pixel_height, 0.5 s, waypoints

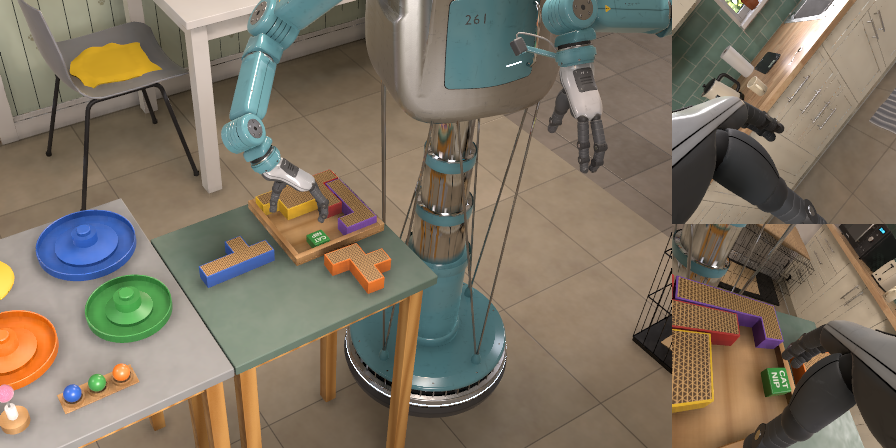R -66 1159 1367, 0 100 -1, 98 0 -19, 92, tips 15 -6 124, 22 100 125, 4 101 125. L 410 824 1151, 0 100 0, -31 0 95, 96, tips 15 12 123, 21 -106 124, 4 -106 125. Base. Camera 1237, 1 66 75, 100 -1 0

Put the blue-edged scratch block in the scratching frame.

R246231072500577501501t500500500i500500500m500500500 L569145413 B500500500
